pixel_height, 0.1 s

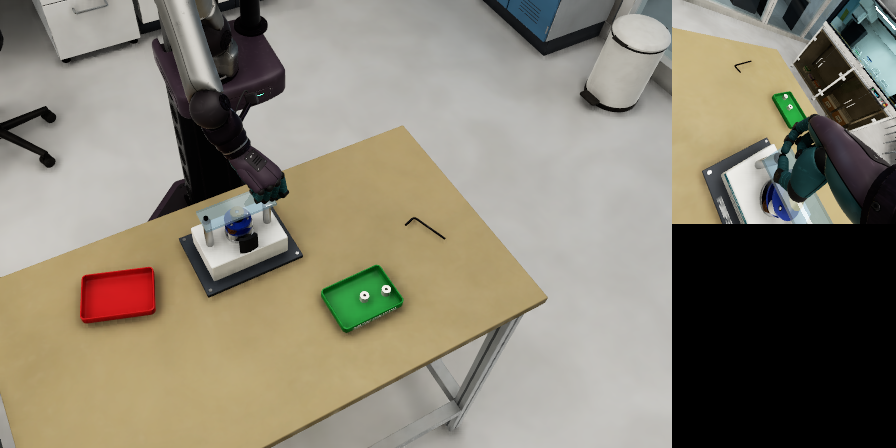R -89 1101 885, -2 100 0, 88 2 -48, 0, tips 18 36 106, 20 56 108, 6 45 63, -11 42 56, -22 42 51. Base. Camera 1255, 4 80 60, 100 -5 0

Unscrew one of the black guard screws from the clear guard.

R266196154501427498500t502510495i500494497m500499500r500500500l501500500 B500500500
